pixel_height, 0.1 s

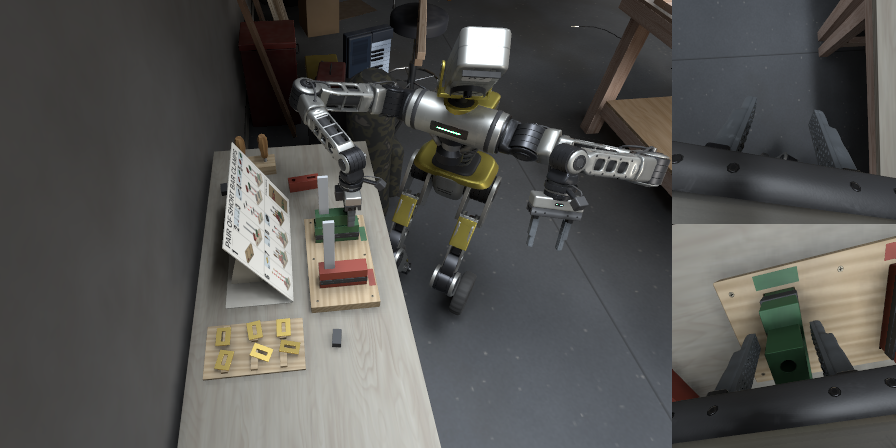R 34 983 940, -2 100 -2, 12 -1 -99, 54. L 500 837 705, -8 91 -42, -98 0 18, 57. Base. Camera 1102, 0 74 68, 100 1 0

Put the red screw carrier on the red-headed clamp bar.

R349211132500500500500 L544242265 B500500500
